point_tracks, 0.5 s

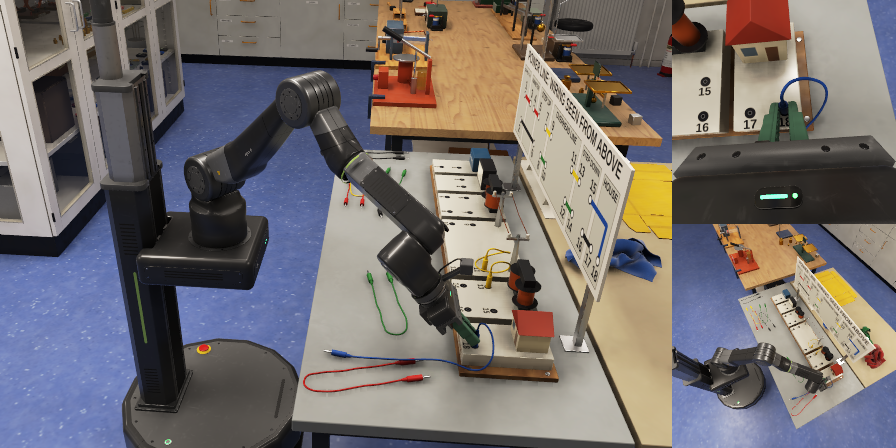R 266 219 1238, 64 69 33, -7 48 -88, 11. Base. Camera 854, 2 -87 -49
0: (434.6, 294.7, 1.198)
1: (469.8, 330.0, 1.251)
2: (471.7, 339.9, 1.224)
base: (0.000, 0.000, 0.000)

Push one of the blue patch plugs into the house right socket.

0: (435.6, 294.0, 1.197)
1: (469.4, 326.1, 1.261)
2: (472.7, 343.4, 1.214)
